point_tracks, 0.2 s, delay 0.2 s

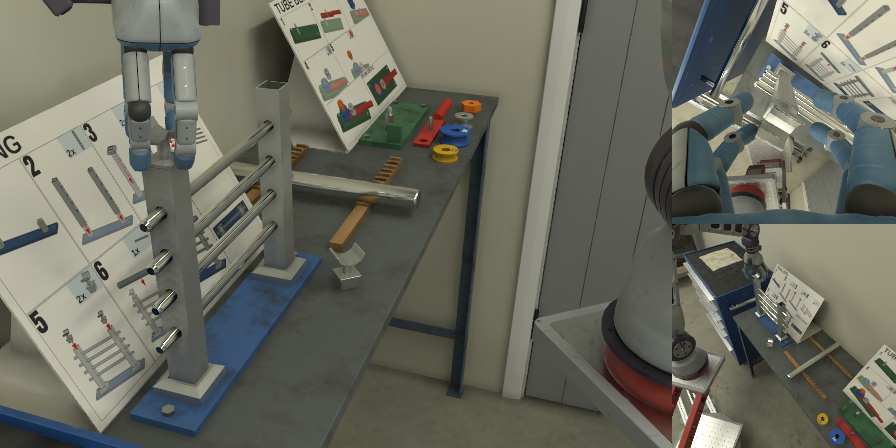R -159 -77 666, -9 88 46, -28 -46 84, 55, tips 18 -36 146, 18 35 147, -18 35 146, -18 -36 146. Base. Camera 539, 0 -88 -47
0: (154.1, 1.0, 0.611)
1: (161.3, 153.6, 0.635)
2: (154.3, 122.9, 0.698)
3: (0.018, -0.036, 0.146)
4: (0.018, 0.035, 0.147)
5: (-0.018, 0.035, 0.146)
6: (-0.018, -0.036, 0.146)
base: (0.000, 0.000, 0.000)

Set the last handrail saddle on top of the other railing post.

0: (153.1, -7.3, 0.608)
1: (160.5, 146.9, 0.630)
2: (153.3, 115.6, 0.696)
3: (0.018, -0.037, 0.146)
4: (0.018, 0.037, 0.147)
5: (-0.018, 0.036, 0.146)
6: (-0.018, -0.037, 0.146)
